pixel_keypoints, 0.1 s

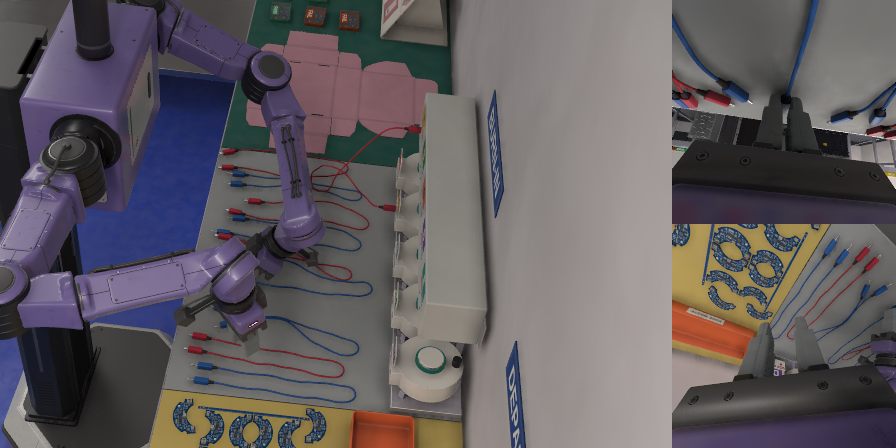R -154 198 1637, 5 64 77, -58 -61 54, 27. L -200 109 2023, -65 52 56, -7 69 -72, 11. Base. Camera 2329, 9 -71 -70

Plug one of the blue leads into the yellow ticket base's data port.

R400611500 L441514490405564491406554487
